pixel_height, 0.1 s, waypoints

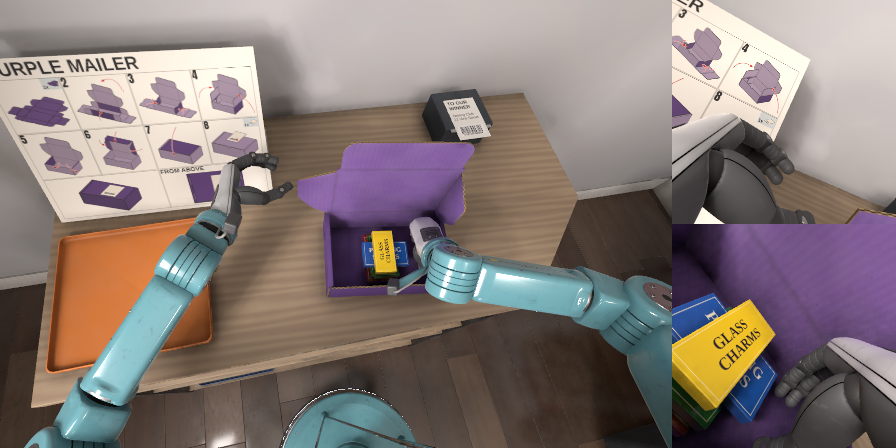R 230 670 249, 21 98 1, -5 1 100, 43, tips 15 18 124, 21 76 126, 4 76 126. L -57 545 338, 81 34 49, 52 0 -86, 40, tips 15 -19 125, 21 -74 125, 4 -74 125. Base. Camera 694, 8 91 41, 100 -8 0

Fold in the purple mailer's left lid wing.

R417254005500500501499t500500500i500500499m500500500 L278171149500500500499t501500500i500500500m500500500 B500500500
